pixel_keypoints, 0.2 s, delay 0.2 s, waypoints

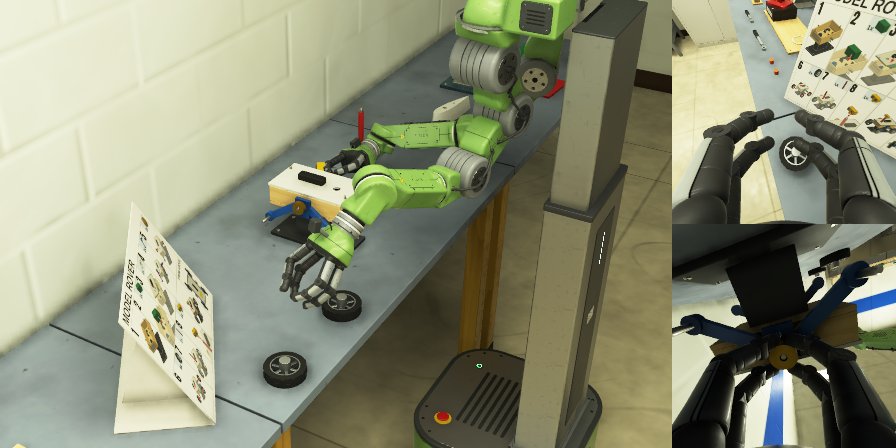R 0 -116 2393, -51 46 -73, 83 3 -56, 6, tips 19 -11 146, 18 11 146, -18 10 146, -18 -11 146. L -74 134 1820, -59 80 -8, -63 -41 66, 22, tips 18 19 147, 18 -19 146, -18 -19 147, -18 20 146. Base. Camera 1293, 0 -85 -53

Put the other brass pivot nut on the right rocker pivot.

R522401500496432499501429500t500504499i501493497m501494497r501506498 L497528500453594501468612499r500501500 B500499500
